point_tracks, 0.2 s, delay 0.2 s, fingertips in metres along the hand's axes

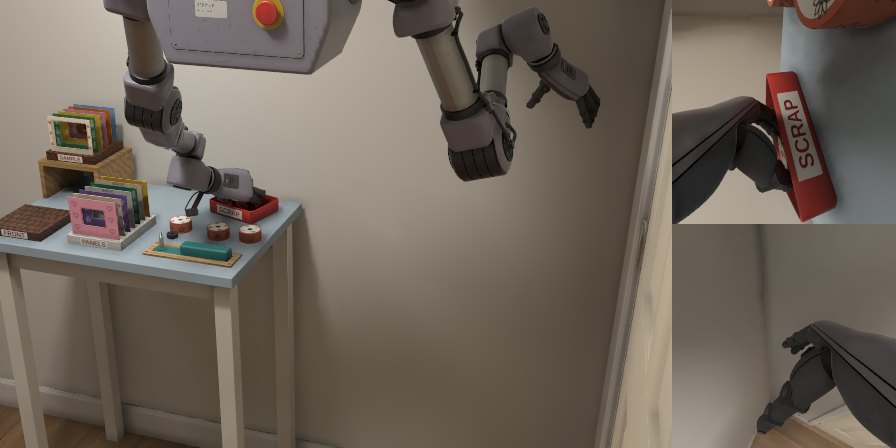R 460 -238 1735, -2 61 79, 98 17 -11, 96, tips 15 -12 123, 26 105 124, 5 106 125, -16 106 122, -40 102 103. L -234 -60 2106, 2 19 98, -100 -2 3, 53, tips 14 -11 124, 23 -80 125, 5 -79 125, -12 -42 56, -28 -40 50. Base. Camera 816, 1 -92 -40
0: (573.1, 62.6, 1.639)
1: (530.8, 102.6, 1.741)
2: (587.8, 111.2, 1.728)
3 thumb: (0.015, -0.012, 0.123)
4 index: (0.026, 0.105, 0.124)
5 middle: (0.005, 0.106, 0.125)
6 ring: (-0.016, 0.106, 0.122)
7 little: (-0.040, 0.102, 0.103)
10: (234.2, 187.8, 1.988)
11: (226.4, 198.8, 2.107)
12: (255.7, 199.4, 2.104)
13 thumb: (0.014, -0.011, 0.124)
14 index: (0.023, -0.080, 0.125)
15 middle: (0.005, -0.079, 0.125)
16 ring: (-0.012, -0.042, 0.056)
17 little: (-0.028, -0.040, 0.050)
base: (0.000, 0.000, 0.000)

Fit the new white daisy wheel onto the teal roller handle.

0: (573.2, 62.6, 1.639)
1: (530.8, 102.5, 1.741)
2: (587.8, 111.2, 1.728)
10: (234.1, 183.7, 1.984)
11: (225.7, 194.8, 2.103)
12: (256.1, 195.5, 2.101)
13 thumb: (0.015, -0.012, 0.124)
14 index: (0.023, -0.082, 0.125)
15 middle: (0.005, -0.081, 0.125)
16 ring: (-0.012, -0.040, 0.064)
17 little: (-0.027, -0.038, 0.057)
